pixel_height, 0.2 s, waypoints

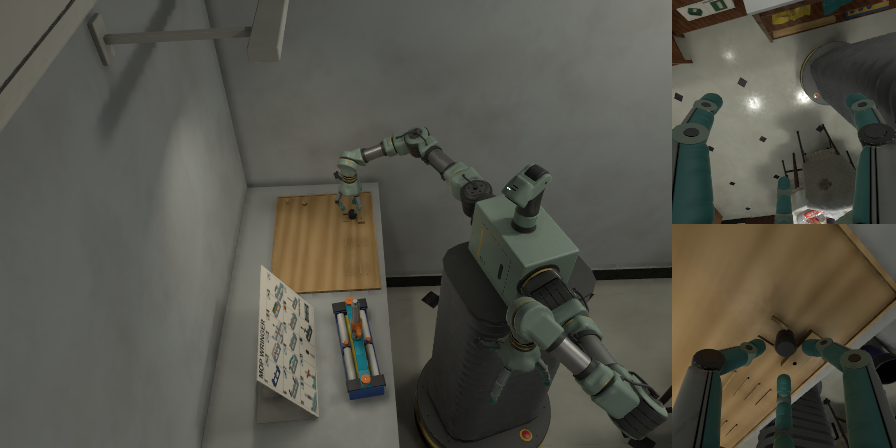R -25 1552 1644, 0 100 0, 99 0 14, 48, tips 0 -32 147, 27 16 146, -28 16 147. L 356 1220 673, 0 100 0, -30 0 95, 142, tips 0 82 147, 71 -41 147, -71 -41 147. Base. Camera 1624, -4 71 71, 100 6 0

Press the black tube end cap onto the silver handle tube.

R351212034500499500501t500500500i500500500m500500500 L510375404500500500500 B500500500
